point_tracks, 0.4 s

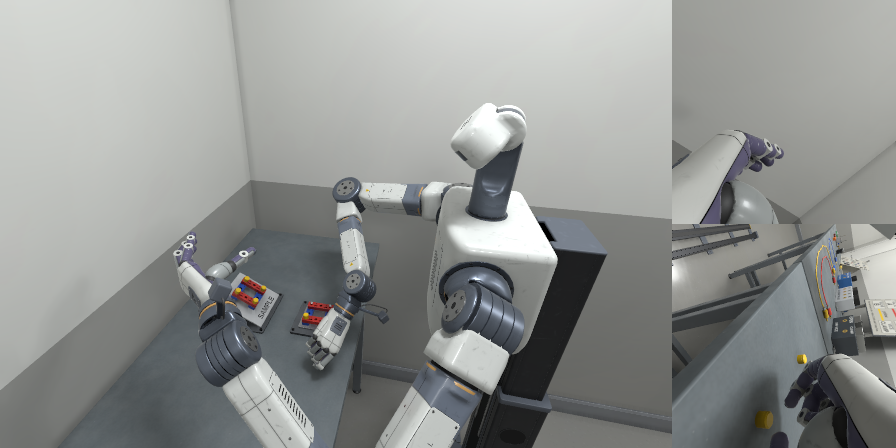R -52 355 943, -55 69 47, -19 44 -88, 13, tips 17 27 106, 17 68 108, 7 43 74, -10 40 66, -21 39 60. L -218 41 670, 19 -58 79, 97 21 -8, 96, tips 15 12 123, 21 -106 124, 4 -106 125, -13 -107 122, -28 -104 102. Camera 784, 0 -88 -48
0: (340.7, 331.7, 0.887)
1: (317.1, 351.7, 0.957)
2: (314.0, 361.4, 0.928)
3: (0.017, 0.027, 0.106)
4: (0.017, 0.068, 0.108)
5: (0.007, 0.043, 0.074)
6: (-0.010, 0.040, 0.066)
7: (-0.021, 0.039, 0.060)
10: (186.3, 291.3, 0.575)
11: (248.7, 251.5, 0.665)
12: (190.5, 238.3, 0.674)
13: (0.015, 0.012, 0.123)
14: (0.021, -0.106, 0.124)
15: (0.004, -0.106, 0.125)
16: (-0.013, -0.107, 0.122)
17: (-0.028, -0.104, 0.102)

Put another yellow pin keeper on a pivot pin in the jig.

0: (340.2, 336.7, 0.897)
1: (317.2, 356.2, 0.968)
2: (314.2, 366.1, 0.938)
3: (0.017, 0.026, 0.107)
7: (-0.021, 0.039, 0.059)
10: (186.3, 291.3, 0.575)
11: (248.7, 251.6, 0.665)
12: (190.5, 238.4, 0.674)
